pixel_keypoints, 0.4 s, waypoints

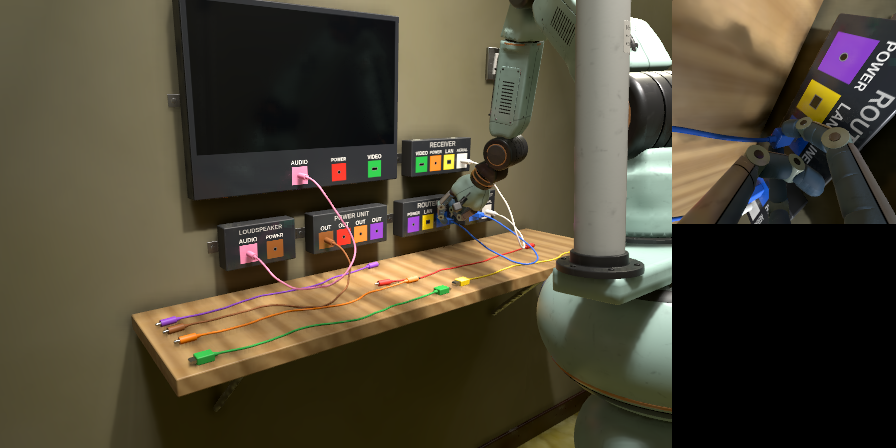R 292 -13 1299, -34 59 73, -34 -80 49, 23, tips 0 28 103, 14 -2 144, -16 -1 144. Base. Camera 1171, -1 -98 -22

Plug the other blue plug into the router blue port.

R634447504612497507607484501t500500499i479499490m521499490 B500500500
